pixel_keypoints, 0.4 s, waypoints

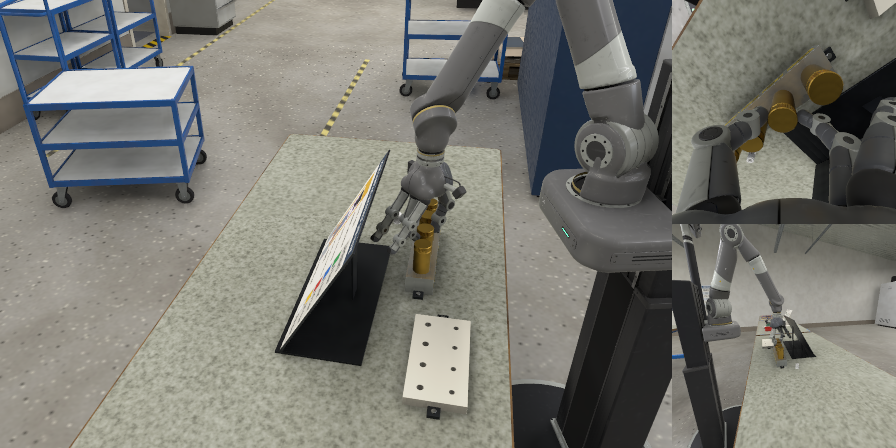R 208 12 1355, 2 84 54, -83 32 -47, 37, tips 0 -33 176, 30 122 160, 0 27 178, -30 121 160. Base. Camera 854, -2 -84 -54

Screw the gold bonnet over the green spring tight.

R591438500593502497581510503t500517495i500490508m500480493r500491507 B499500500
